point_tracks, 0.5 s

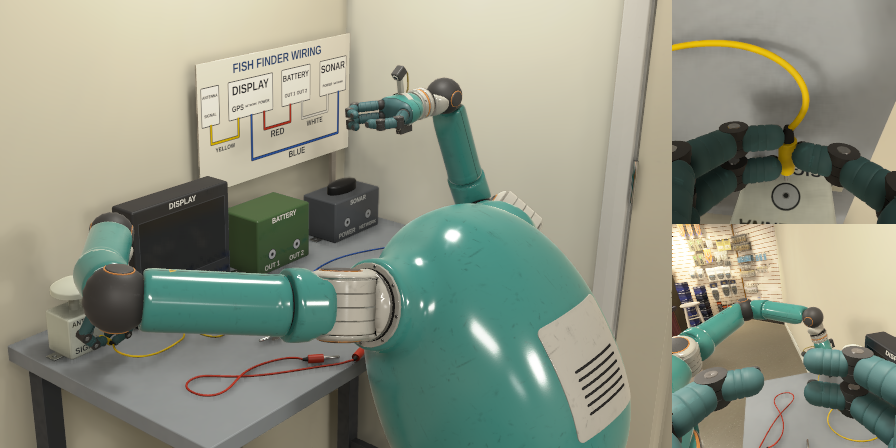R 43 -185 1862, -73 29 -61, -67 -21 71, 24, tips 0 -21 129, 12 20 130, -12 20 130. L -404 209 1791, -14 82 55, -65 34 -68, 5, tips 0 14 130, 12 -8 131, -12 -9 132. Base. Camera 869, 1 -94 -35
0: (403.1, 107.9, 1.935)
1: (366.4, 124.3, 1.846)
2: (349.9, 120.9, 1.878)
3: (0.000, -0.021, 0.129)
4: (0.012, 0.020, 0.130)
5: (-0.012, 0.020, 0.130)
10: (109.0, 287.6, 1.725)
11: (101.9, 343.8, 1.783)
12: (113.2, 338.0, 1.799)
13: (0.000, 0.014, 0.130)
14: (0.012, -0.008, 0.131)
15: (-0.012, -0.009, 0.132)
base: (0.000, 0.000, 0.000)

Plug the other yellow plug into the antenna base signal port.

0: (403.0, 108.0, 1.936)
1: (366.3, 124.4, 1.846)
2: (349.7, 121.0, 1.878)
10: (104.3, 285.5, 1.734)
11: (98.3, 341.1, 1.792)
12: (107.2, 336.3, 1.806)
13: (0.000, -0.001, 0.119)
14: (0.012, 0.002, 0.125)
15: (-0.012, 0.005, 0.123)
